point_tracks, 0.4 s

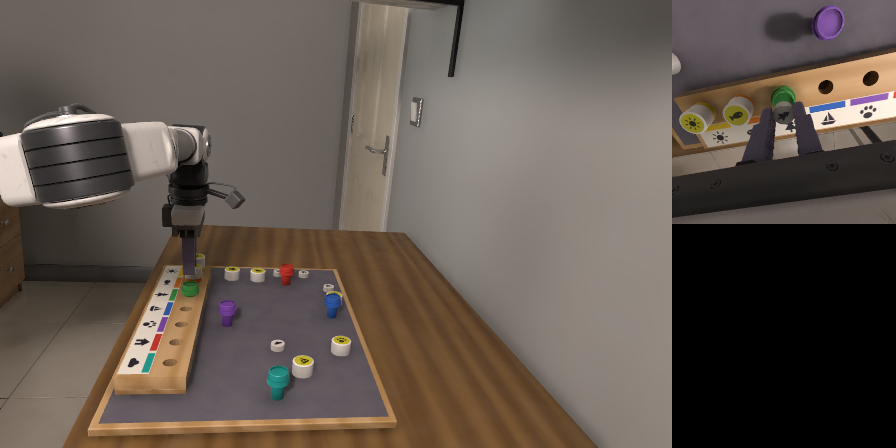R -271 76 938, -7 96 28, 17 29 -94, 21. Base. Camera 459, 9 -96 -28
0: (188.2, 201.3, 0.905)
1: (189.8, 260.1, 0.958)
2: (187.5, 268.3, 0.919)
base: (0.000, 0.000, 0.000)

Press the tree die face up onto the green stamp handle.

0: (188.4, 210.5, 0.909)
1: (189.4, 270.6, 0.953)
2: (188.3, 274.8, 0.934)
